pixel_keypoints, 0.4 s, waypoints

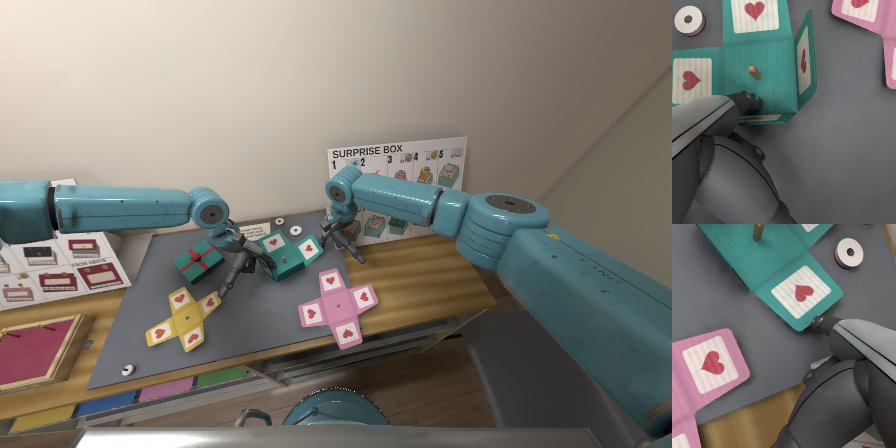R 26 90 620, 38 87 31, -55 -5 83, 96, tips 17 -31 114, 25 143 97, 5 41 64. L -223 152 563, -9 99 14, -35 10 -93, 96, tips 17 31 114, 26 -142 99, 6 -40 64. Base. Head 0 50. Camera 594, 0 -64 -77

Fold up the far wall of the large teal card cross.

R485484455515549461492539455t500499499i504501499m500500500 L414520508394601509425580497t500500500i503498497m500500501 B500500500
